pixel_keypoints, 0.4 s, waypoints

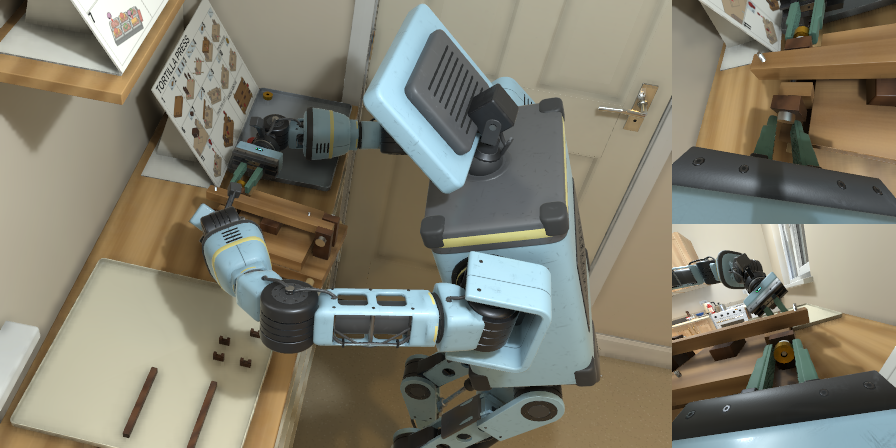R -218 -90 1906, -33 65 -69, -94 -29 17, 26. L -266 8 1807, -23 0 97, 80 58 19, 21. Base. Camera 1380, 10 -70 -71

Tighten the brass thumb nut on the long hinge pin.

R425394500413442499397438501 L383504500383510499372498501 B500500500
